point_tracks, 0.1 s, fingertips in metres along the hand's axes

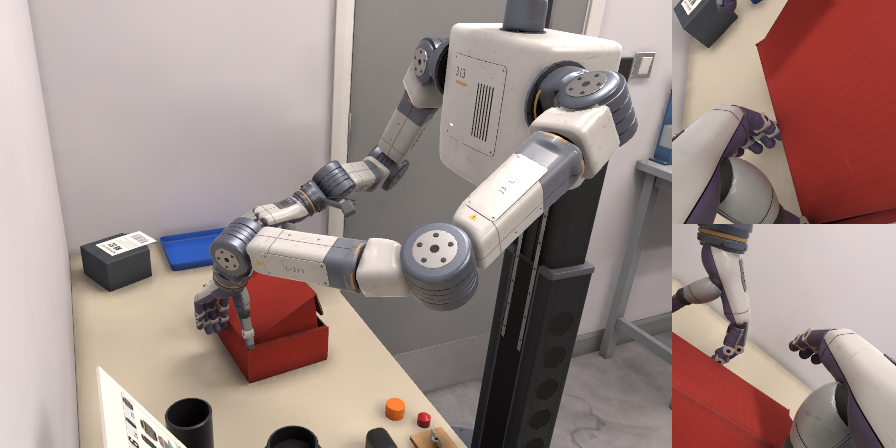R -155 68 1196, -42 90 14, -74 -25 -63, 96, tips 14 -22 117, 21 115 119, 4 116 120, -12 116 116, -28 113 96. L -184 197 1088, 11 95 30, 62 17 -76, 86, tips 15 3 125, 20 -98 125, 4 -97 125, -12 -98 122, -28 -98 106. Base. Camera 710, 4 -91 -41
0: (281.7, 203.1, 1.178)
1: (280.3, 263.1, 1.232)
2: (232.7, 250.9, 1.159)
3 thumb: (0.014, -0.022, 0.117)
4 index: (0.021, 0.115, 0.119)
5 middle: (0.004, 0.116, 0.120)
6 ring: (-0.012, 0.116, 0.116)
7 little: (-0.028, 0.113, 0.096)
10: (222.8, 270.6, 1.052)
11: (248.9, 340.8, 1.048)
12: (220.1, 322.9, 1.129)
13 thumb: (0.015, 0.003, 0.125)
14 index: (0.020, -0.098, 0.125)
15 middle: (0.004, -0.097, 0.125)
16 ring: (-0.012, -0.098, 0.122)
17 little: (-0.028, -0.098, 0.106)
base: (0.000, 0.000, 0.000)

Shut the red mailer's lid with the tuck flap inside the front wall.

0: (279.6, 209.3, 1.183)
1: (276.8, 269.4, 1.234)
2: (229.7, 256.0, 1.161)
3 thumb: (0.016, -0.021, 0.118)
5 middle: (0.004, 0.115, 0.120)
10: (223.9, 275.1, 1.054)
11: (247.3, 343.7, 1.058)
12: (222.9, 327.3, 1.127)
13 thumb: (0.015, -0.011, 0.126)
14 index: (0.021, -0.098, 0.126)
16 ring: (-0.012, -0.097, 0.121)
17 little: (-0.028, -0.099, 0.106)
